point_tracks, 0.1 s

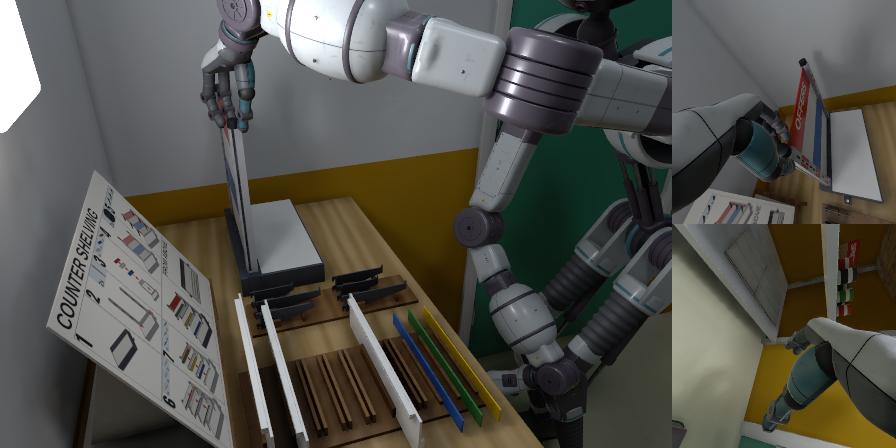R 463 485 1527, 1 32 95, -100 -1 1, 119, tips 21 -14 152, 30 130 154, 6 130 154. L -196 -202 977, 2 86 50, 73 33 -59, 32, tips 21 -32 154, 34 -84 154, 9 -84 155. Base. Camera 1534, -3 -88 -48
0: (501.5, 384.2, 1.413)
1: (512.8, 385.2, 1.526)
2: (466.2, 384.6, 1.528)
3: (0.021, -0.014, 0.152)
4: (0.030, 0.130, 0.154)
5: (0.006, 0.130, 0.154)
10: (224.9, 53.3, 0.917)
11: (241.2, 120.7, 0.962)
12: (224.6, 115.0, 0.993)
13: (0.021, -0.032, 0.154)
14: (0.034, -0.084, 0.154)
15: (0.009, -0.084, 0.155)
base: (0.000, 0.000, 0.000)

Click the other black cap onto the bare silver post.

5: (0.006, 0.130, 0.155)
10: (224.7, 51.5, 0.915)
11: (241.1, 119.2, 0.960)
12: (224.3, 113.5, 0.991)
13: (0.021, -0.031, 0.154)
15: (0.009, -0.085, 0.155)
